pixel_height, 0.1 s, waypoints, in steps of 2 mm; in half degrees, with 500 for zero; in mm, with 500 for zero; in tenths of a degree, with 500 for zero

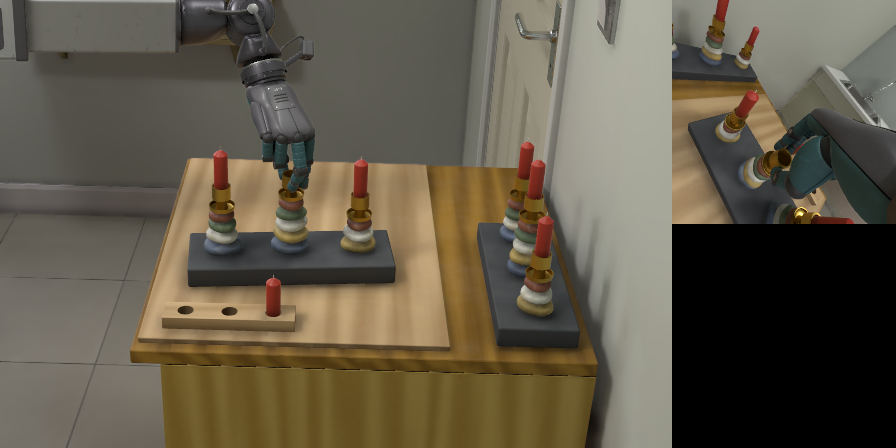R -45 707 1437, -1 100 0, 49 0 -87, 22, tips 13 28 122, 25 64 123, 6 66 123, -7 29 65, -17 31 56. Base. Camera 1667, 1 48 88, 100 -3 0

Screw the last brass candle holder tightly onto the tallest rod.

R291175480500455500504t500497500i499503499m500503500r500500500l501499501 B500500500
